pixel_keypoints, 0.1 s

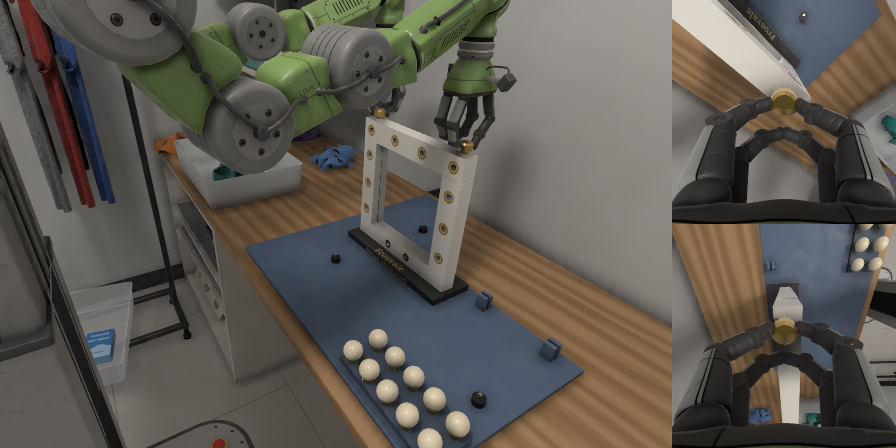R 237 -156 796, -2 87 49, -86 24 -45, 18, tips 19 -16 144, 18 18 145, -18 4 140, -18 -5 140. L 110 -276 1000, -2 86 51, -95 -17 25, 18, tips 18 16 145, 18 -18 145, -18 -5 140, -18 4 140. Base. Camera 1391, 2 -87 -50

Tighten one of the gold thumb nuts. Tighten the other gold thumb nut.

R638276501632374492621373513t499536478i500448460m500464471r500537471 L551247491544326494551329489t501463475i500552459m500536471r500463470
